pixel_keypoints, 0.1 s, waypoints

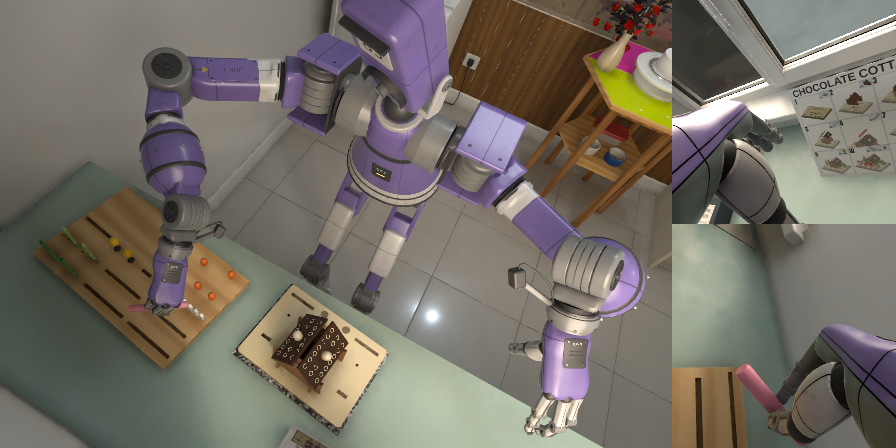R -367 168 933, -57 51 65, 15 84 -53, 2, tips 15 34 124, 16 58 126, 7 44 66, -10 42 58. L 288 248 686, -15 55 82, -3 -83 55, 96, tips 15 12 123, 21 -106 124, 4 -106 125, -13 -107 122. Base. Camera 1057, 14 -55 -82

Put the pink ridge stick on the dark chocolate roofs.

R377597490354635482355645486t501507498i501494498m500500500r500500500 L730704500676684500696801500 B501501500
